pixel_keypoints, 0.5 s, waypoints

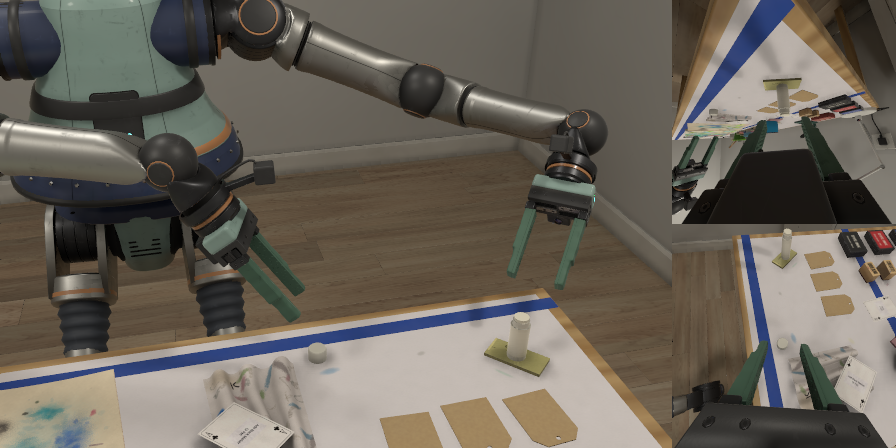R -55 93 906, 60 72 34, -6 47 -88, 47. L 263 65 944, -39 85 -36, 88 22 -43, 51. Camera 623, -1 -87 -49

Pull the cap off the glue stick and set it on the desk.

R392498495456579496450624496 L725449499727572499674553499
